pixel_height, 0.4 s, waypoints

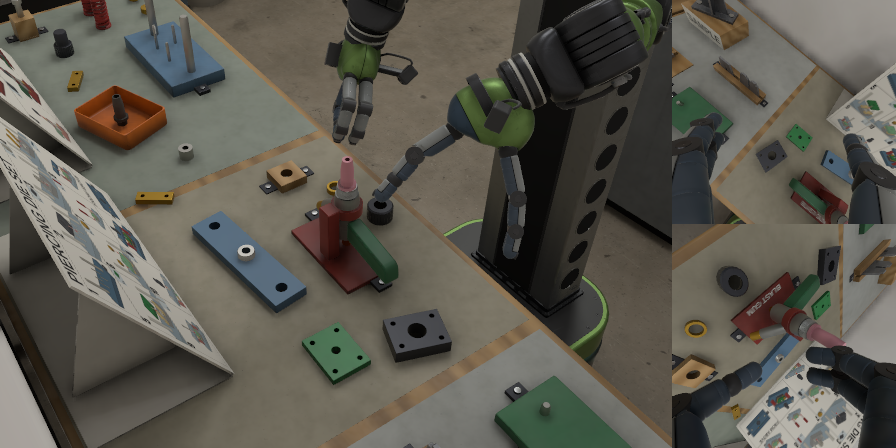R 4 677 883, -21 76 -61, 17 -59 -79, 42, tips 0 -30 129, 12 29 131, -12 29 131. L 119 571 615, -38 77 -52, -91 -19 38, 126, tips 0 75 145, 12 -74 147, -12 -74 147. Base. Camera 823, 0 69 73, 100 0 0

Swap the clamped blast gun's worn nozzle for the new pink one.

R337143123538421544497t500501500i500499501m500499501 L447215252 B500500500
